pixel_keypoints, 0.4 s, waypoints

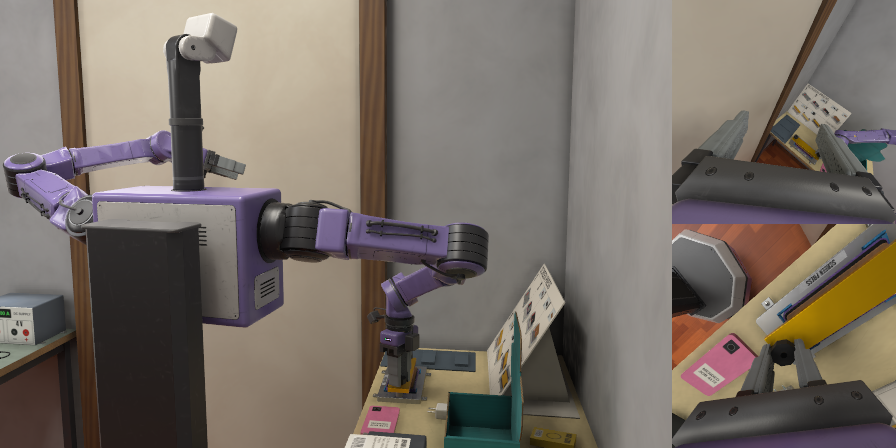R 151 366 1588, 1 99 14, 62 -12 77, 30. L -270 -144 1823, 92 27 28, 31 -7 -95, 94. Base. Camera 1446, -1 -99 -14

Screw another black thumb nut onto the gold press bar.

R562655501553727517571729485 L358400500 B500500500
